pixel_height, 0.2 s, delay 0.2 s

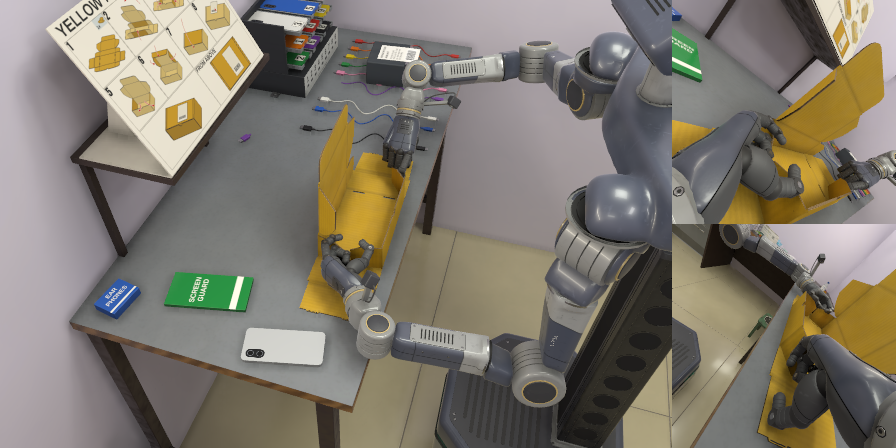R 149 992 1108, -5 98 -19, -29 -20 -94, 26, tips 16 19 107, 16 75 108, 6 43 74, -10 40 66, -22 39 60. L 15 943 844, 32 9 94, 95 2 -33, 21, tips 23 -22 112, 19 -73 118, 6 -43 68, -10 -40 60, -21 -40 55. Base. Camera 1005, -1 73 69, 100 2 0

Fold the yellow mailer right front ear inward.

R389179014509500498501t500500500m500500500r500500500l500500500 L350243053500500499511t492507501i497494497m500499497r500498497l500499498 B500500500
